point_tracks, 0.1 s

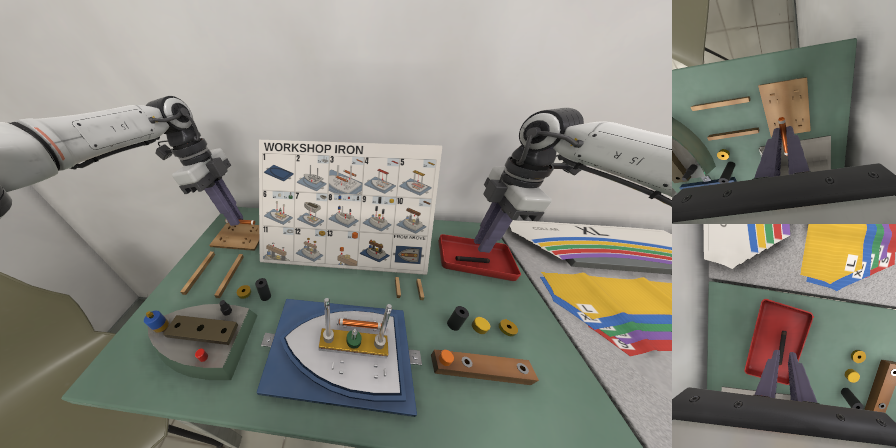R 349 45 531, 0 77 63, -11 63 -77, 17. L -268 -15 597, 23 77 59, 12 -63 77, 11. Base. Camera 443, 0 -78 -63
0: (507.2, 199.6, 0.455)
1: (479.4, 236.9, 0.545)
2: (485.5, 247.6, 0.517)
10: (208.6, 177.1, 0.526)
11: (236.9, 213.9, 0.608)
12: (231.5, 220.8, 0.585)
base: (0.000, 0.000, 0.000)

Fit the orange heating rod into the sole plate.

0: (518.9, 194.3, 0.412)
1: (485.2, 233.2, 0.509)
2: (495.5, 250.2, 0.468)
10: (200.8, 172.9, 0.479)
11: (231.6, 214.7, 0.557)
12: (227.6, 219.7, 0.542)
